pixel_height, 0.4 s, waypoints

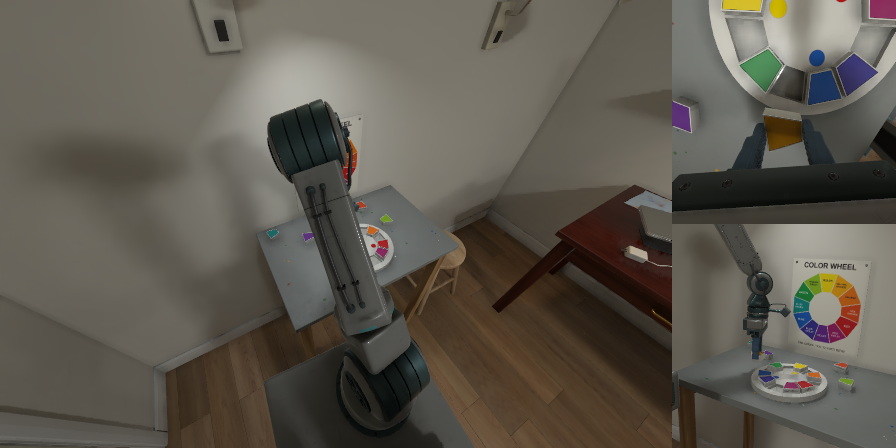R 1 674 523, 0 100 0, 78 0 -63, 40. Base. Camera 750, 0 72 69, 100 0 0

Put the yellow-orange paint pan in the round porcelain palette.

R355228073501575500494 B500500500
